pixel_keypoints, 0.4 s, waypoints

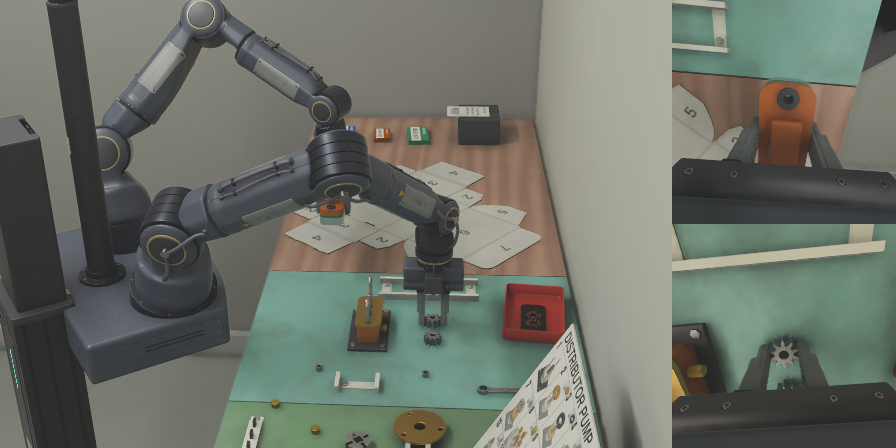R 185 179 1938, 2 89 45, 100 2 -9, 31. L -5 -36 2108, 3 89 45, -99 -2 10, 48. Base. Camera 1911, -3 -89 -45

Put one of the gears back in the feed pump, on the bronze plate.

R596553499590635498601635500 L495393500482472499511473500 B500500501
